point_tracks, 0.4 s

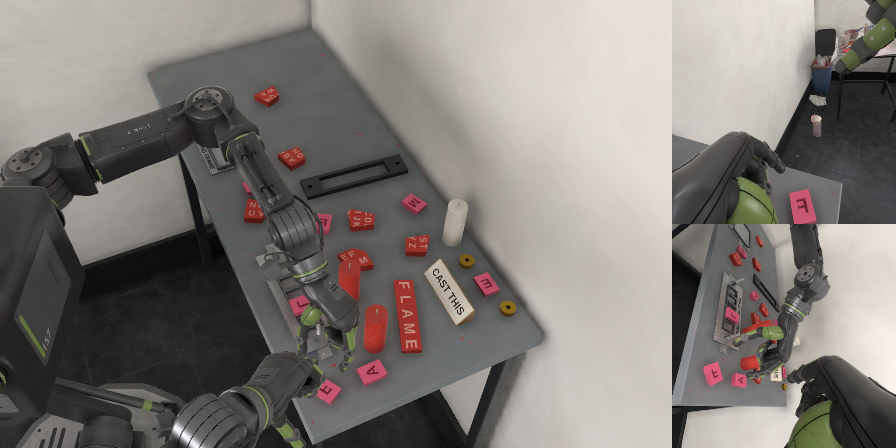R -42 247 969, 50 52 69, 14 -84 53, 72, tips 15 -12 123, 16 105 124, 6 44 75, -10 40 66, -21 39 60. L -20 218 1147, -20 88 43, -90 -34 28, 39, tips 15 -10 124, 15 -84 125, 6 -43 74, -10 -40 66, -21 -39 59. Base. Camera 1116, 0 -65 -76
0: (255.1, 367.8, 0.886)
1: (299.3, 433.1, 0.944)
2: (310.0, 369.0, 0.993)
3: (0.015, -0.012, 0.123)
4: (0.016, 0.105, 0.124)
5: (0.006, 0.044, 0.075)
6: (-0.010, 0.040, 0.066)
7: (-0.021, 0.039, 0.060)
10: (337.1, 293.8, 1.096)
11: (306.9, 347.9, 1.155)
12: (338.8, 361.7, 1.139)
13: (0.015, -0.010, 0.124)
14: (0.015, -0.084, 0.125)
15: (0.006, -0.043, 0.074)
16: (-0.010, -0.040, 0.066)
17: (-0.021, -0.039, 0.059)
base: (0.000, 0.000, 0.000)

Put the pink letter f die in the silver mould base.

0: (255.1, 367.8, 0.886)
1: (299.3, 433.1, 0.944)
2: (310.1, 369.0, 0.993)
4: (0.016, 0.106, 0.124)
10: (344.2, 321.0, 1.122)
11: (311.2, 369.1, 1.184)
12: (340.0, 387.0, 1.163)
13: (0.015, -0.009, 0.124)
17: (-0.022, -0.039, 0.059)
